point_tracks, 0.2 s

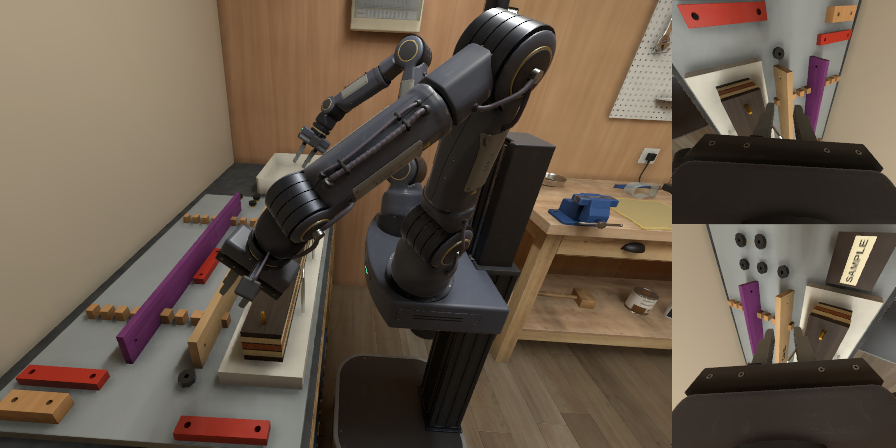R -134 -229 1186, -56 80 23, 81 46 36, 27. L -167 116 535, -54 61 58, -80 -59 -12, 27. Base. Camera 590, 4 -88 -47
0: (316.6, 133.4, 1.159)
1: (293.6, 157.8, 1.178)
2: (304.4, 164.6, 1.195)
10: (265.0, 252.1, 0.466)
11: (223.5, 284.3, 0.532)
12: (247.0, 300.3, 0.538)
base: (0.000, 0.000, 0.000)

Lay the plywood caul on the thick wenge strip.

0: (302.3, 132.5, 1.142)
1: (284.1, 160.7, 1.176)
2: (296.2, 165.6, 1.187)
10: (234.4, 241.7, 0.479)
11: (206.0, 284.9, 0.544)
12: (231.5, 296.6, 0.547)
